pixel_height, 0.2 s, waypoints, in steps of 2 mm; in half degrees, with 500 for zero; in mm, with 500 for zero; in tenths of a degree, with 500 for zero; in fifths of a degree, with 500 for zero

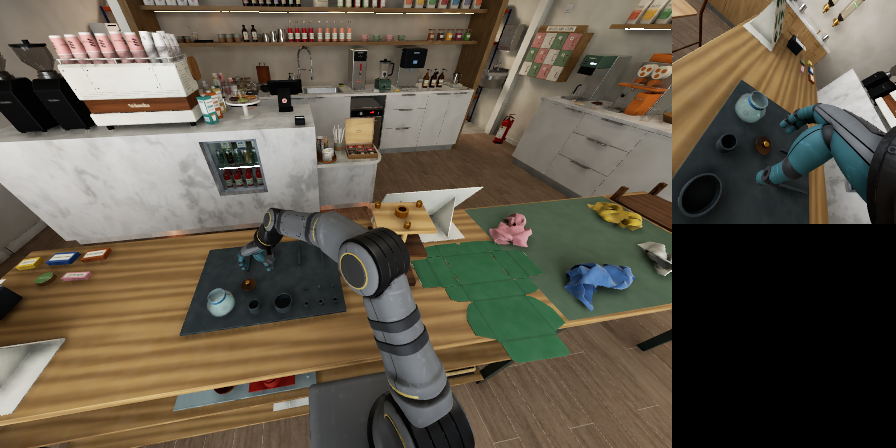R -249 564 439, 1 100 -1, -99 1 16, 68, tips 13 -1 105, 20 79 105, 6 80 106. Base. Head -9 41. Camera 1570, 0 66 75, 100 0 0

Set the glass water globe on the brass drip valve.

R236276489501493501500t500501500i500500500m500500500 E501500
